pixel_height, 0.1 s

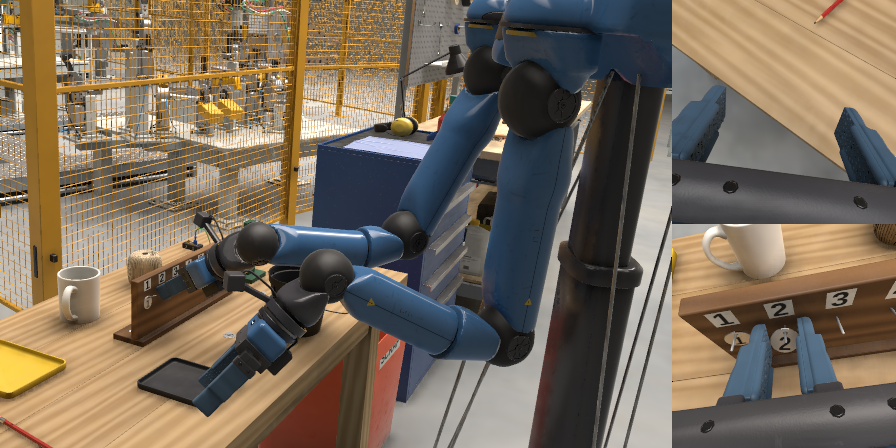R -275 538 1296, -75 57 32, 39 0 92, 24. L -133 512 883, -66 71 -24, -10 24 97, 94. Base. Camera 635, 2 29 96, 100 -8 0

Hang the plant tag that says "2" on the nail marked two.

R169288096500500500516 L208390123 B500500500
